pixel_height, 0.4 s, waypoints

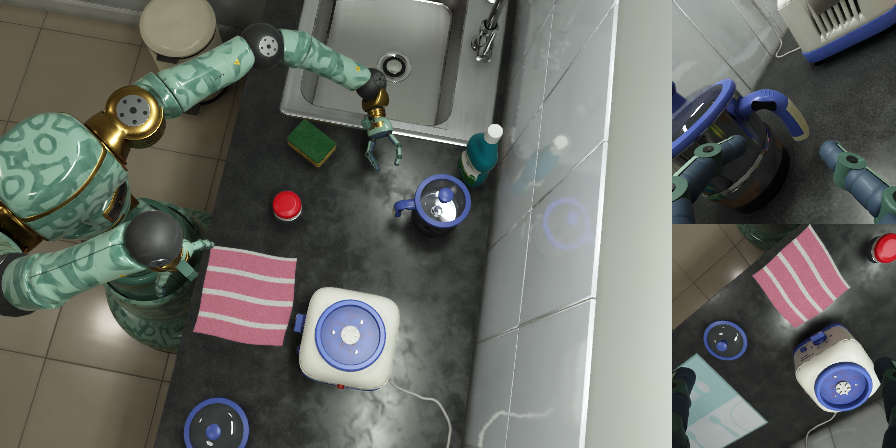R -207 908 188, 0 100 0, 69 0 72, 83, tips 0 -50 96, 0 49 97. L 120 1244 480, 19 20 -96, -80 60 -3, 35, tips 0 23 96, 0 -23 97. Camera 1343, 1 96 27, 100 -1 0

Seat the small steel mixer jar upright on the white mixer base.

R185267434 L393195059500500499501t500500500i500500500
